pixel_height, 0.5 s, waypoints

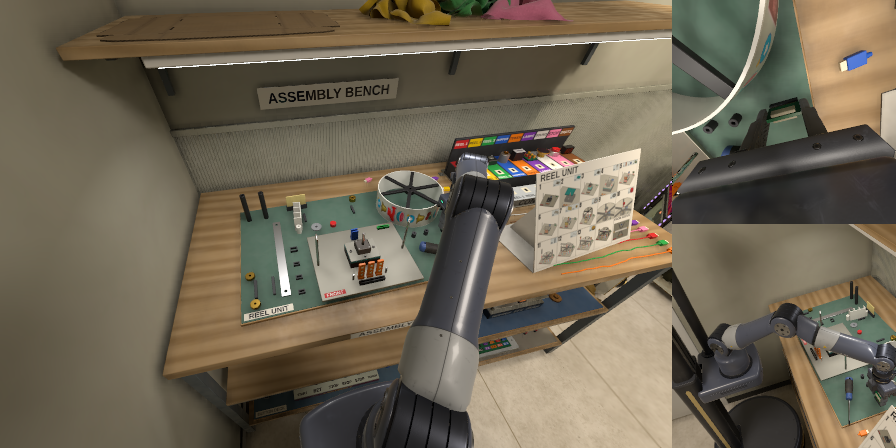R 382 645 664, 0 100 0, 97 0 25, 45. Base. Camera 688, 0 70 72, 100 0 0

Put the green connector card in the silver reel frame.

R443219071500500500488 B500500500
